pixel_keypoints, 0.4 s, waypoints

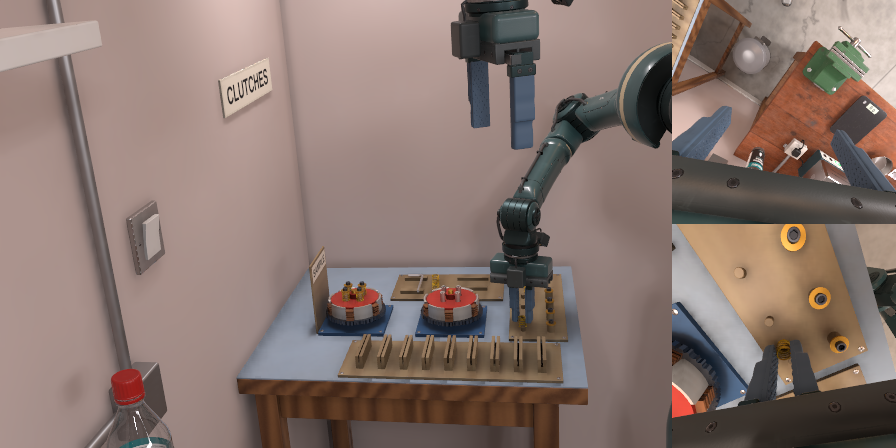R 367 180 1583, 10 94 31, 88 6 -47, 15. L 175 -105 861, 9 95 31, 18 29 -94, 110. Base. Camera 724, -9 -95 -31

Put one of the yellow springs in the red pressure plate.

R680533498676618496687619500
